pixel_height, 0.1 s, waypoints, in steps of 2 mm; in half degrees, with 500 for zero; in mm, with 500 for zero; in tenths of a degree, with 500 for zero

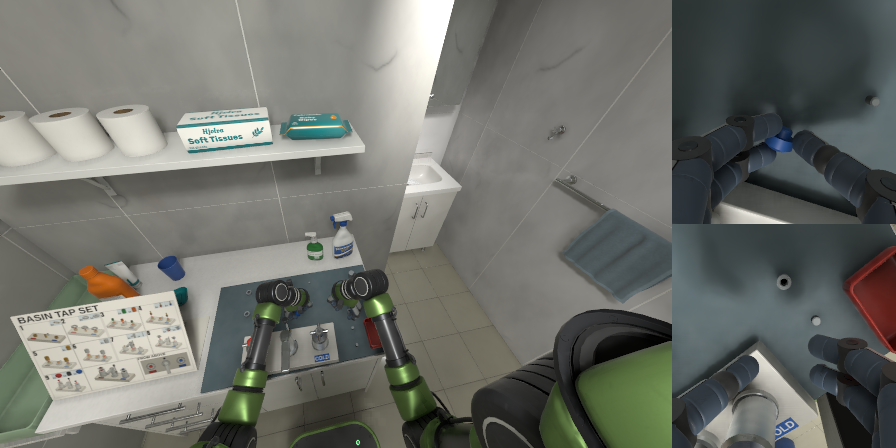R 28 759 360, 0 100 1, 92 1 -40, 34, tips 0 -26 145, 12 25 147, -12 25 147. L -146 840 391, -9 99 8, 92 5 39, 9, tips 0 15 145, 12 -10 146, -12 -12 146. Base. Camera 1792, 0 69 73, 100 0 0

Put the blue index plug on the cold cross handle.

R343310516500500500499t500500500i500500500m500500500 L297311477483503495491t500497499i500504498m500503499 B500500500
